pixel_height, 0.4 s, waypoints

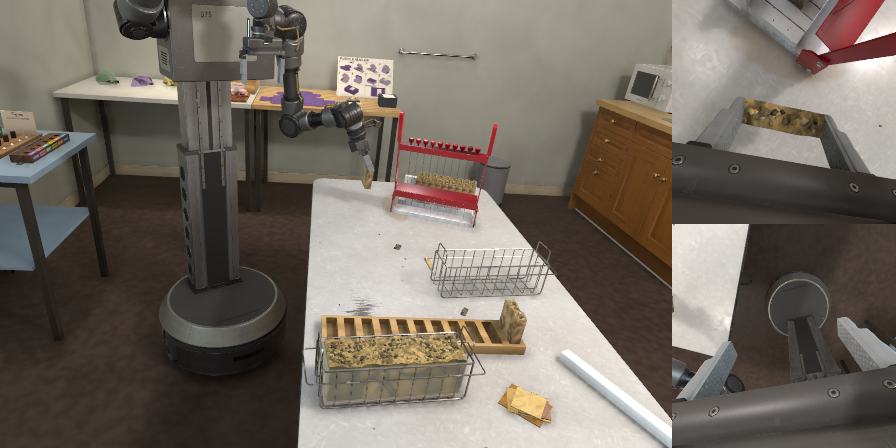R -209 255 1487, 0 100 0, -84 0 -55, 110. L 167 579 1691, 42 91 4, 10 0 -99, 78. Base. Camera 750, 3 44 90, 100 -7 0

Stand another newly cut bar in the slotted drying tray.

R262079494500500500500 L368164171500499500489 B563497448
